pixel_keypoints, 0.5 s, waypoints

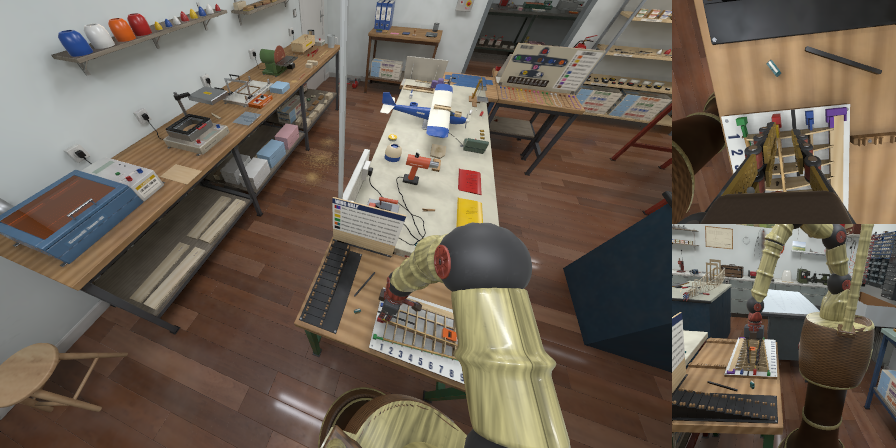R 200 354 929, 0 62 78, 39 -72 57, 24. Base. Camera 1040, 0 -62 -78

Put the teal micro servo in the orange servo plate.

R525605529524629527521614527 B500500500
